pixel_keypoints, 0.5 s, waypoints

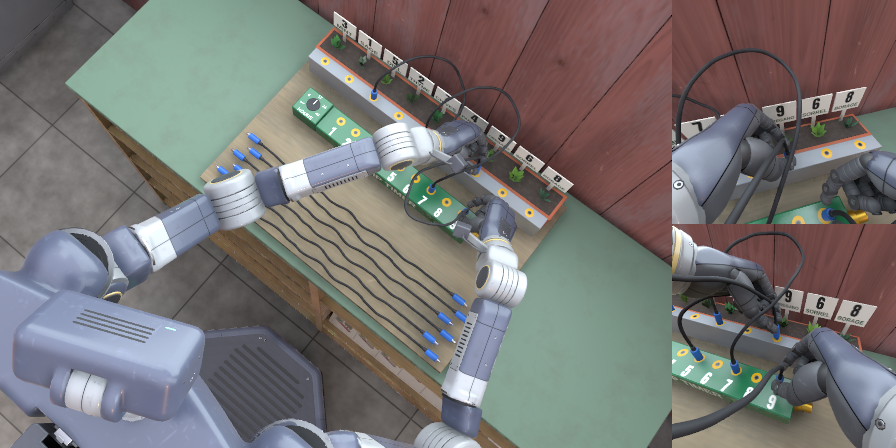R 260 -26 1333, -37 -15 91, 63 -76 13, 6, tips 15 32 125, 15 62 125, 7 43 74, -10 40 66, -22 39 59. L 278 -119 1328, 48 48 73, -58 80 -15, 5, tips 15 -33 125, 16 -61 125, 6 -44 74, -10 -40 66, -21 -39 60. Base. Camera 1363, 1 -28 -96

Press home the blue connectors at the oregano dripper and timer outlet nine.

R667493500627485500634474499t500507500i501492500m500500500r500500500l500500500 L618354500636414501642402500t501493499i500508500m500500499r500500500l500500500
